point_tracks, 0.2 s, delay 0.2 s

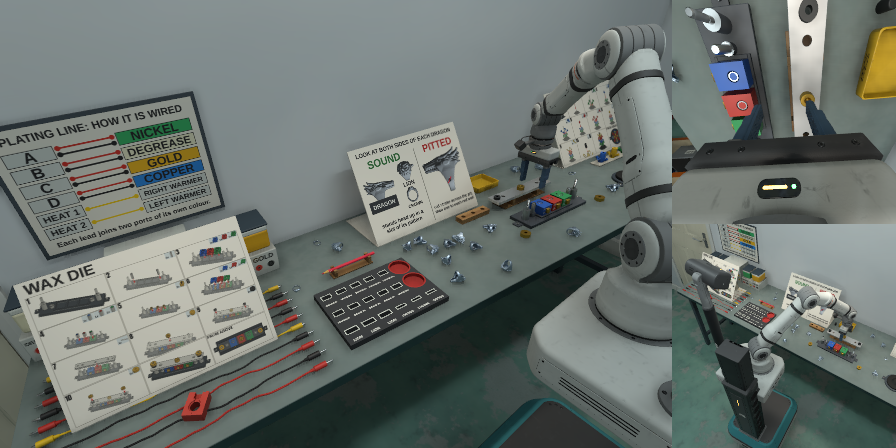R 657 -145 1241, 9 84 53, -47 -43 77, 62. Base. Camera 670, -9 -85 -53
0: (538.7, 145.4, 1.177)
1: (542.5, 183.9, 1.209)
2: (521.0, 175.5, 1.272)
base: (0.000, 0.000, 0.000)

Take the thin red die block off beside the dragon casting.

0: (558.2, 154.2, 1.127)
1: (561.6, 194.1, 1.159)
2: (538.2, 184.9, 1.222)
